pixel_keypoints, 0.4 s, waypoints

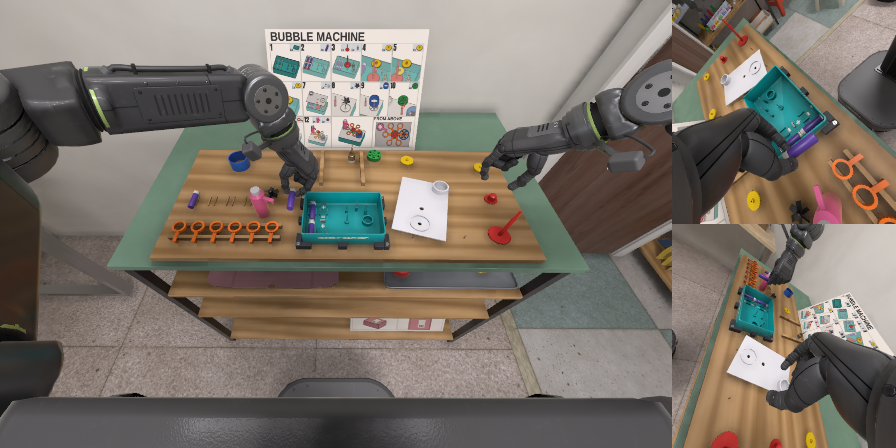R 291 -78 466, 0 58 82, -86 -42 30, 20, tips 12 17 104, 12 62 105, 6 37 62, -8 34 56, -18 33 50. L -89 -69 547, -37 54 75, -93 -22 -30, 3, tips 13 -28 104, 13 -49 105, 6 -38 53, -9 -36 47, -19 -35 43. Base. Head 0 54. Camera 523, 0 -58 -82

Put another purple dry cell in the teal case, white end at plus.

R704342500671438502652428499t500500500i500500500m500500500r500500500l500500500 L514437585483485566490489564t502485495i502514495m500500500r500500500l500500501 B500500500
